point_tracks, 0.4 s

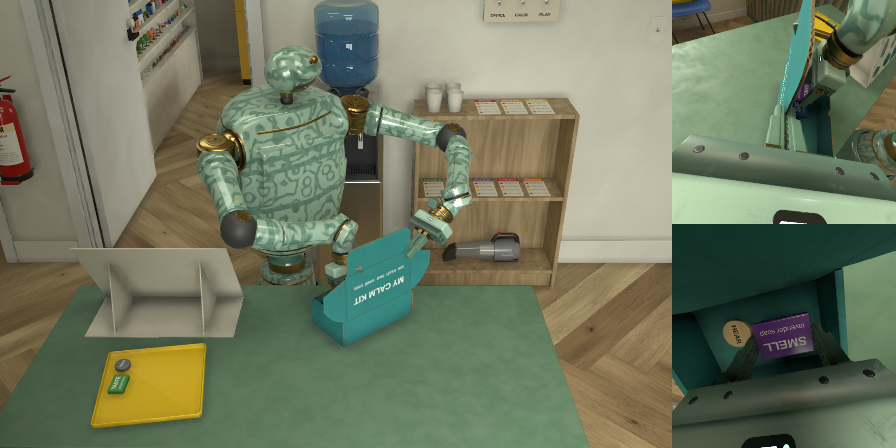R 40 211 1936, 12 93 36, -80 30 -51, 69. L 198 78 1907, -65 74 -16, -60 -38 70, 2. Base. Camera 2002, -3 -87 -49
0: (344.5, 259.9, 1.892)
1: (362.0, 293.5, 1.959)
2: (336.4, 305.1, 1.913)
10: (435.4, 219.0, 1.926)
11: (404.9, 250.1, 1.915)
12: (410.4, 253.5, 1.899)
base: (0.000, 0.000, 0.000)

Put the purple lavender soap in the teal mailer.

0: (344.7, 277.5, 1.921)
1: (361.7, 310.0, 1.987)
2: (337.3, 321.7, 1.942)
10: (435.3, 219.1, 1.925)
11: (405.1, 250.4, 1.914)
12: (410.1, 253.4, 1.900)
